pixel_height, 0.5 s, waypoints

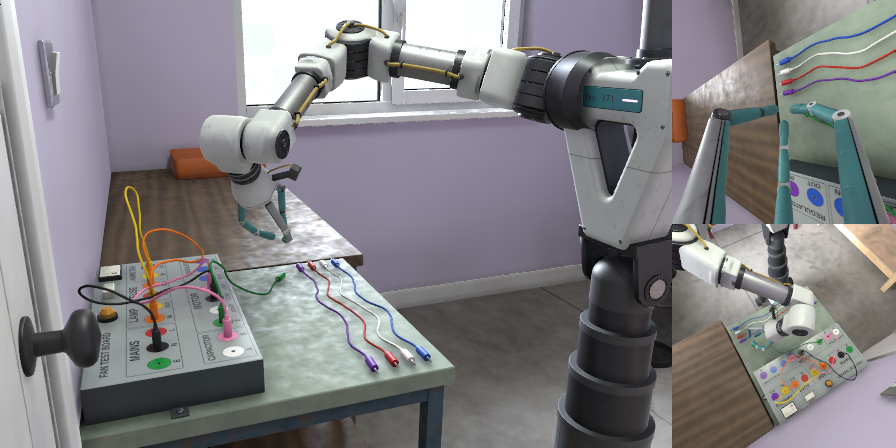R -117 363 1151, 21 75 62, -35 66 -67, 20, tips 0 -16 199, 14 8 200, -15 8 200. Base. Camera 474, 0 29 96, 100 1 0

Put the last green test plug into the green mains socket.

R280261047504491489499t500499501i500500500m500500500 B500500500
